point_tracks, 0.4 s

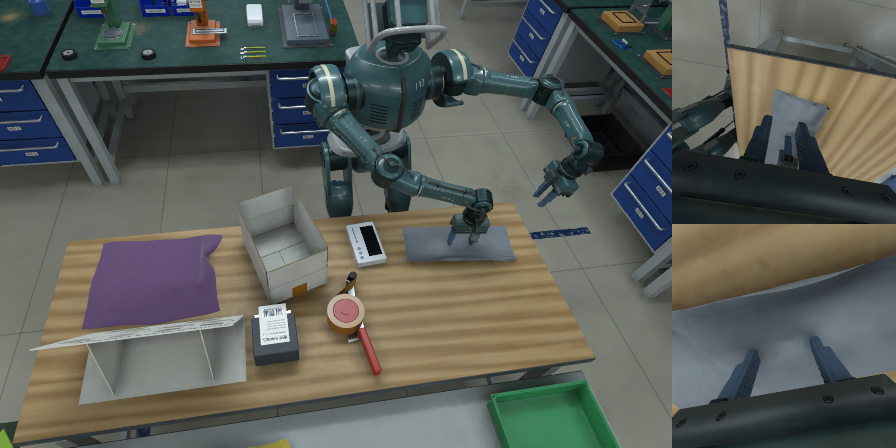R 424 58 1440, -7 61 79, -100 -1 -9, 64. L 658 -82 1368, -31 60 74, 9 79 -61, 30. Base. Camera 1167, 5 -61 -79
0: (471.3, 218.3, 1.345)
1: (471.7, 240.2, 1.444)
2: (447.7, 240.1, 1.436)
10: (565.3, 172.1, 1.279)
11: (542.0, 203.7, 1.353)
12: (536.0, 191.9, 1.383)
base: (0.000, 0.000, 0.000)

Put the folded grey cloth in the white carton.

0: (471.0, 219.7, 1.351)
1: (471.5, 241.6, 1.449)
2: (447.5, 241.2, 1.442)
